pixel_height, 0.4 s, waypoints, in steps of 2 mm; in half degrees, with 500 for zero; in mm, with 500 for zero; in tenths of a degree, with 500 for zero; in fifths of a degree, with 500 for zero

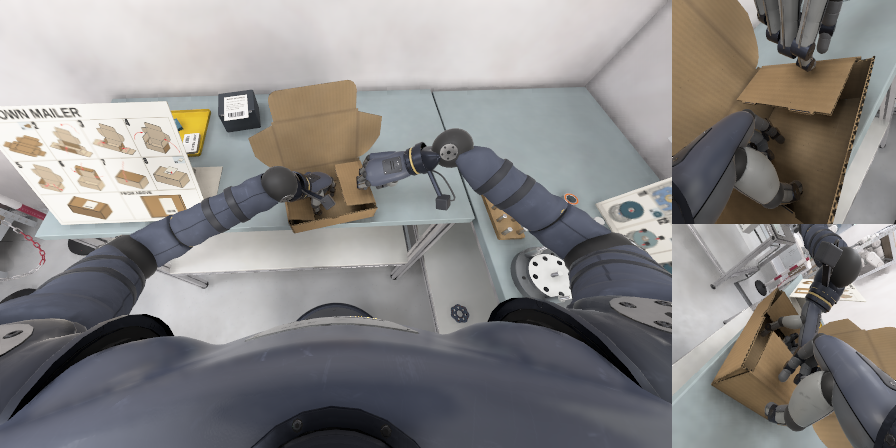R 85 513 363, -21 92 33, -97 -15 -19, 20, tips 15 15 124, 17 57 119, 7 43 74, -10 40 66, -21 39 59. L -30 583 356, 11 99 -6, -49 1 -87, 36, tips 14 -13 124, 14 -84 126, 6 -43 74, -10 -40 66, -21 -39 59. Base. Head -2 64. Camera 1450, 0 90 44, 100 0 0

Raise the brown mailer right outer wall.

R367185468499500500515t499503500i499537507m500500500r500500500l500500500 L325201432500500500499t504500501i501504500m500500499r500500501l500499500 B500500501
